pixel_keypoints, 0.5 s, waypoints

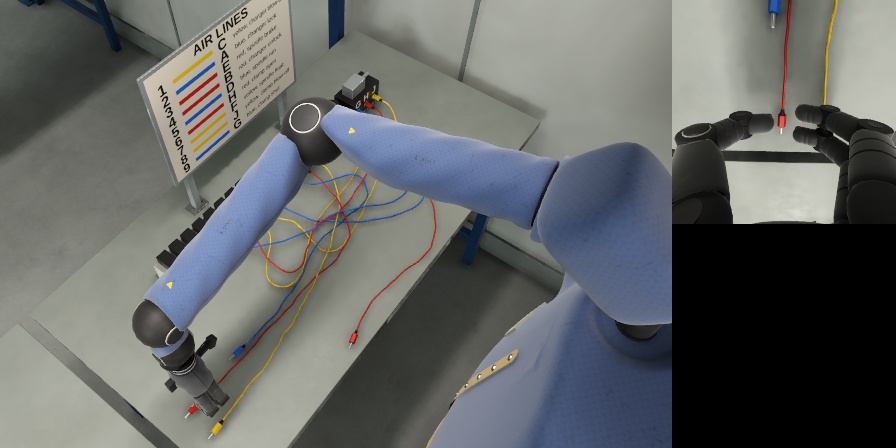R -302 372 1343, 0 56 83, 78 52 -35, 23, tips 0 -23 158, 15 22 160, -15 22 160. Base. Camera 2230, 0 -56 -83

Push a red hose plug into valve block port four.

R354737532356754531372774529t500500500i500500500m500500500 B500500500
